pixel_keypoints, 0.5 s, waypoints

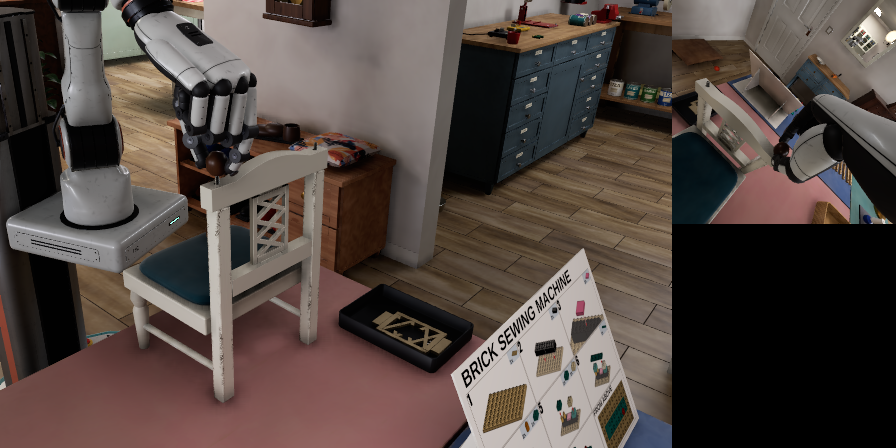R -163 -90 865, -5 90 43, 91 22 -35, 11, tips 22 45 176, 22 90 178, 9 64 89, -14 61 80, -31 59 72. Base. Camera 1460, 5 -90 -44

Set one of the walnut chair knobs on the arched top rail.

R378274503375404500387408505t502512497i502488497m500500500r499500499l501500500
